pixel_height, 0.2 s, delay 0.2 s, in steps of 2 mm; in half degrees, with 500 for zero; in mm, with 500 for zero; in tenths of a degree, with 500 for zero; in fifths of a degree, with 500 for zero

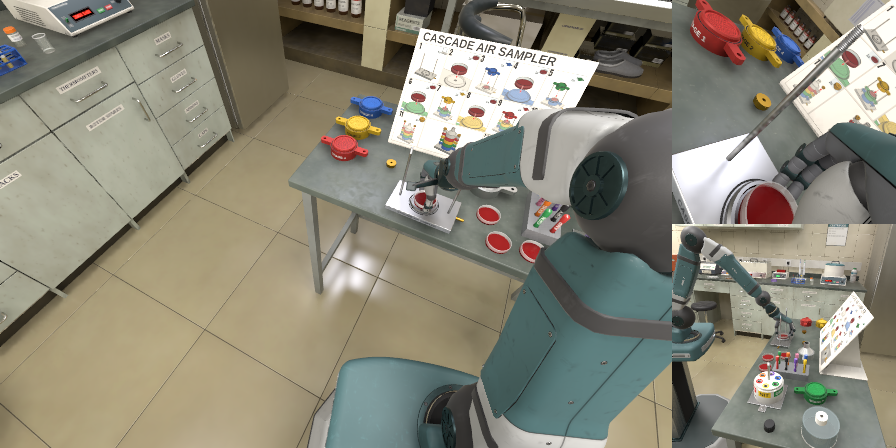R 224 581 504, 0 100 1, 9 -1 100, 49, tips 15 8 125, 21 73 126, 4 72 124. Base. Head 12 54. Camera 1419, 0 81 58, 100 0 0

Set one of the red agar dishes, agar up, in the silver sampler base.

R424195418500500500518t500492500i500515500m500514501
